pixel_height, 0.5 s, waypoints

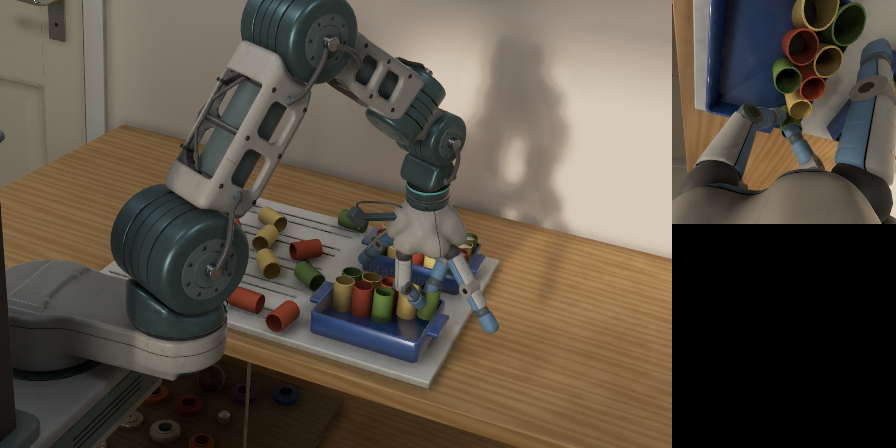R 188 698 1208, 10 99 11, 70 -15 70, 0, tips 0 -9 157, 116 0 145, 0 8 157, -118 0 143. Base. Camera 764, 4 44 90, 100 -9 0

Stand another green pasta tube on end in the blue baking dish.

R422298060501500499504t500497500i500500500m500504500r499500500 B500500500
